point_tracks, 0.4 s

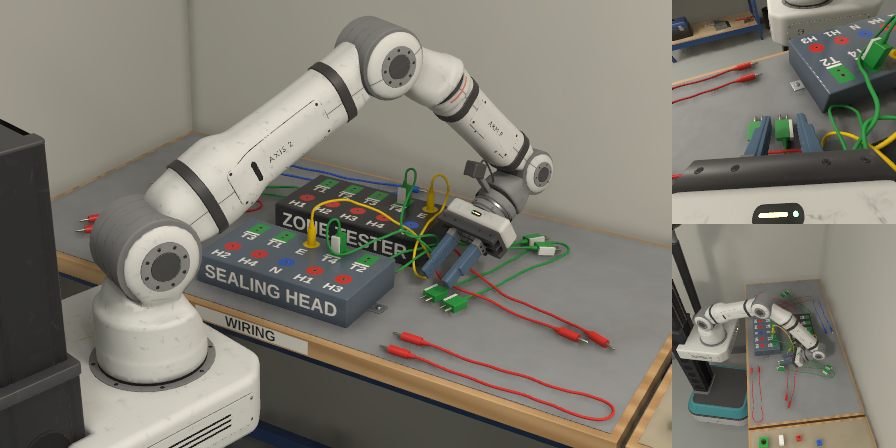R 158 76 1621, -63 73 -27, -67 -33 66, 33. Base. Camera 805, 2 -90 -43
0: (485.3, 215.6, 1.654)
1: (451.5, 279.2, 1.604)
2: (426.1, 266.6, 1.639)
base: (0.000, 0.000, 0.000)

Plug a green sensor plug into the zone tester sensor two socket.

0: (483.2, 227.7, 1.662)
1: (449.9, 291.5, 1.612)
2: (424.5, 278.7, 1.647)
